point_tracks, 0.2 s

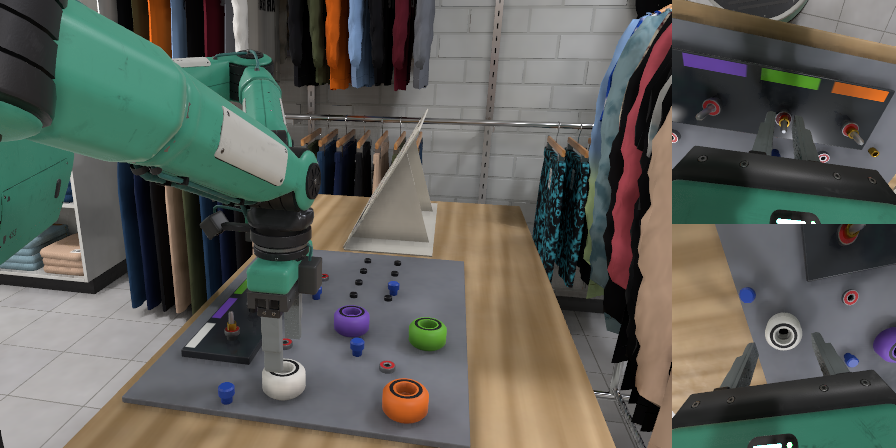R -64 147 678, -1 95 31, 21 -30 93, 68. L -112 83 956, -1 95 30, 20 -30 93, 22. Base. Camera 421, 1 -95 -30
0: (280.6, 251.6, 0.641)
1: (271.6, 362.6, 0.636)
2: (293.1, 326.1, 0.719)
10: (268.1, 204.1, 0.920)
11: (273.8, 266.5, 0.976)
12: (266.3, 275.7, 0.936)
base: (0.000, 0.000, 0.000)

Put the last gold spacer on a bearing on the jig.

0: (280.3, 251.5, 0.640)
1: (271.5, 362.5, 0.636)
2: (293.0, 326.0, 0.719)
10: (268.0, 201.5, 0.919)
11: (274.2, 263.6, 0.977)
12: (265.7, 273.8, 0.933)
